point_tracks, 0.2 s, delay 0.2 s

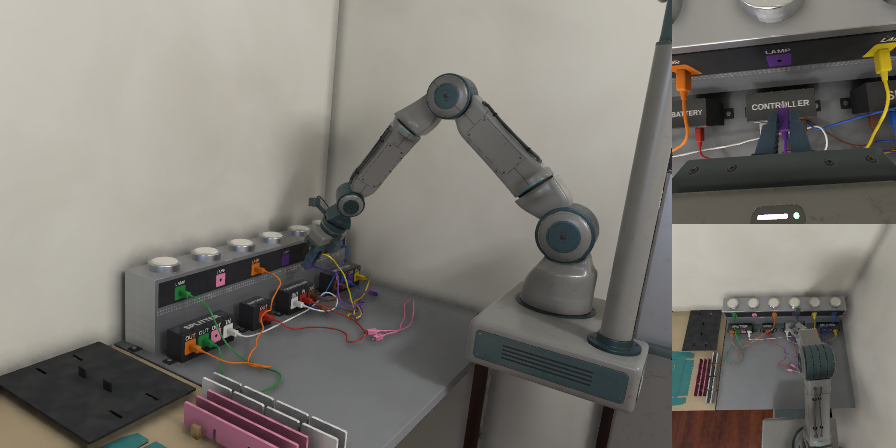R -73 105 1506, -49 75 45, 56 -14 82, 12. Camera 573, 8 -97 -22
0: (329.2, 229.1, 1.452)
1: (304.2, 263.3, 1.493)
2: (311.3, 261.0, 1.519)

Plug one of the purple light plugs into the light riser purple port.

0: (321.9, 228.5, 1.464)
1: (296.0, 260.2, 1.510)
2: (301.9, 258.4, 1.532)
